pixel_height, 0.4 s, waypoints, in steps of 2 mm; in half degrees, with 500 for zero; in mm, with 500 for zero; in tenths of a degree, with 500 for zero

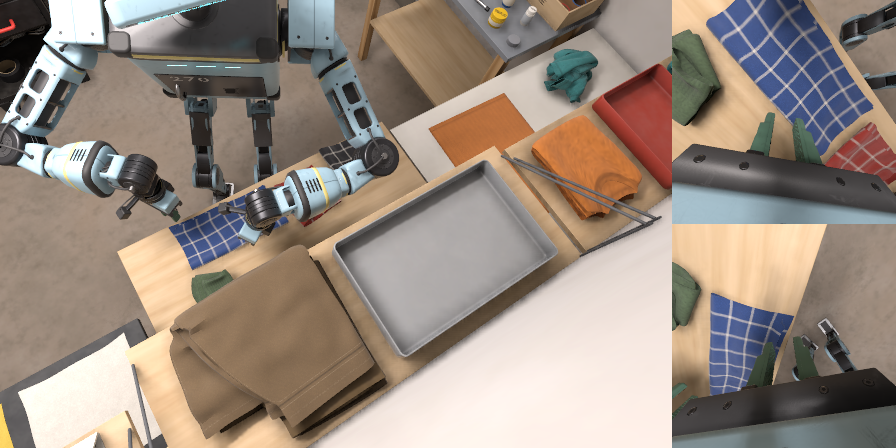R -331 1154 448, 12 99 -7, -86 14 48, 27. L -110 1150 406, -20 98 7, 38 1 92, 26. Base. Camera 1988, 10 93 35, 99 -10 0

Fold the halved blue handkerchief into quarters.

R170218414491454503500 L234238417501522500500 B500500500
